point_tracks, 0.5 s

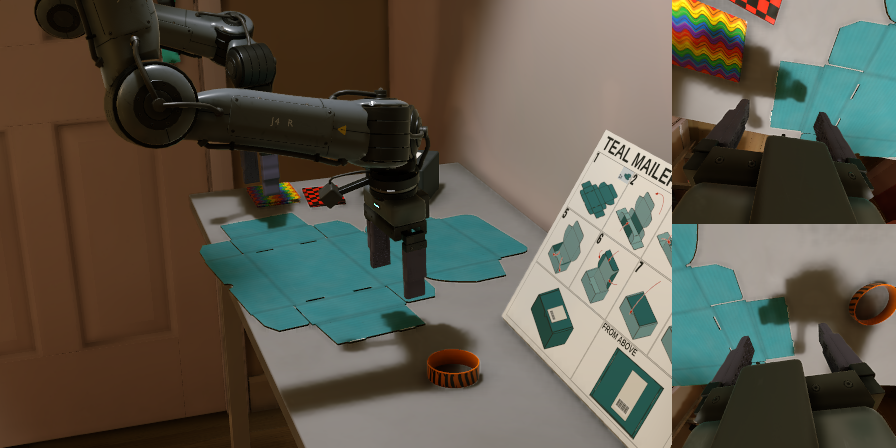R 84 67 1548, 6 90 42, 41 37 -84, 94. L -133 -74 1981, 7 95 29, 40 24 -89, 94. Base. Camera 706, -4 -93 -36
0: (392.7, 192.2, 1.497)
1: (377.8, 255.6, 1.596)
2: (415.0, 288.8, 1.501)
10: (253.9, 114.5, 1.946)
11: (271.1, 188.1, 1.930)
12: (249.4, 174.7, 2.031)
base: (0.000, 0.000, 0.000)

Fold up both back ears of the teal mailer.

0: (384.1, 202.6, 1.503)
1: (365.4, 264.8, 1.601)
2: (401.4, 299.9, 1.506)
10: (253.9, 114.5, 1.946)
11: (271.2, 188.1, 1.930)
12: (249.5, 174.7, 2.031)
